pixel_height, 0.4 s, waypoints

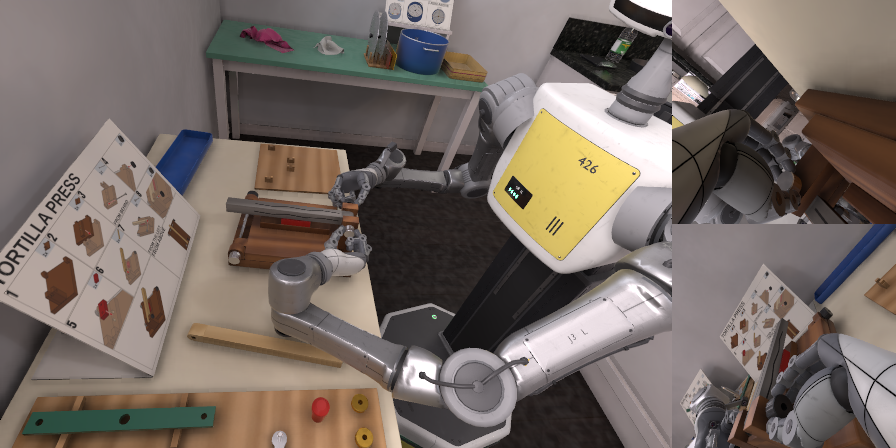R 119 557 687, -10 5 -99, -99 14 10, 22, tips 15 31 134, 26 68 135, 7 70 135, -12 47 60. L 114 559 570, 11 -1 99, -93 -34 10, 17, tips 16 -34 134, 26 -68 134, 7 -68 135, -12 -47 60. Base. Camera 663, 10 68 73, 99 -15 0

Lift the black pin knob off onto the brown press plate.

R348198105500499475485t501512497i499494498m500494498r500500500 L347233103500500500484t498475491i498510497m500513495r500500500 B500500500
